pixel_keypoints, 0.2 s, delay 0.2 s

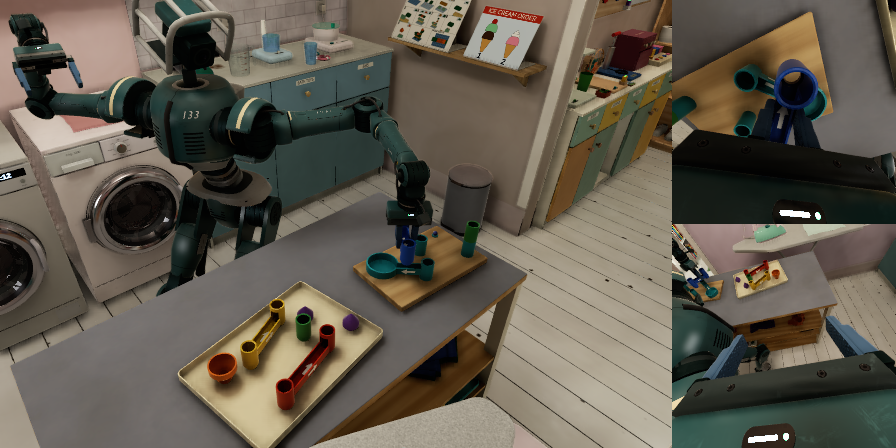R -732 -359 1225, 50 84 -22, -77 32 -55, 110. L 184 51 1250, -1 82 58, -100 0 -2, 26. Base. Camera 889, 1 -82 -57

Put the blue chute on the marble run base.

R203241500 L584462509575518509583519508 B500500500
